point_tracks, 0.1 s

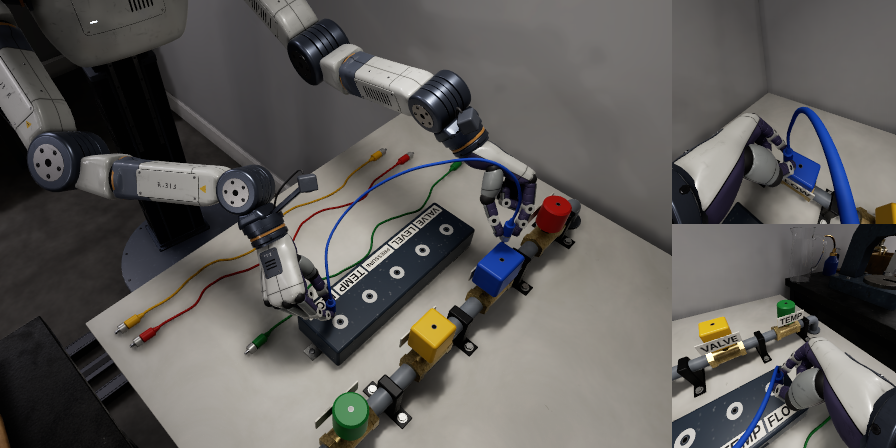R -14 130 821, 59 56 58, -7 75 -65, 2, tips 16 35 124, 17 59 125, 6 45 63, -10 43 56, -22 42 51. L 266 6 810, 4 97 23, -100 4 0, 3, tips 16 -33 124, 16 -59 125, 7 -45 63, -10 -43 55, -22 -42 50. Base. Camera 807, 0 -64 -76
0: (275.6, 266.8, 0.751)
1: (326.5, 299.7, 0.828)
2: (325.3, 311.8, 0.813)
3: (0.016, 0.035, 0.124)
4: (0.017, 0.059, 0.125)
5: (0.006, 0.045, 0.063)
6: (-0.010, 0.043, 0.056)
7: (-0.022, 0.042, 0.051)
10: (509.6, 148.9, 0.782)
11: (499.2, 226.9, 0.810)
12: (514.3, 226.3, 0.810)
13: (0.016, -0.033, 0.124)
14: (0.016, -0.059, 0.125)
15: (0.007, -0.045, 0.063)
16: (-0.010, -0.043, 0.055)
17: (-0.022, -0.042, 0.050)
base: (0.000, 0.000, 0.000)

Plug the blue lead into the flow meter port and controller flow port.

0: (283.9, 268.1, 0.755)
1: (333.4, 302.6, 0.830)
2: (332.5, 313.3, 0.816)
3: (0.020, 0.061, 0.113)
4: (0.020, 0.034, 0.113)
6: (-0.010, 0.042, 0.056)
10: (508.1, 159.6, 0.772)
11: (500.4, 237.9, 0.801)
12: (513.5, 237.2, 0.801)
13: (0.017, -0.045, 0.120)
14: (0.018, -0.047, 0.121)
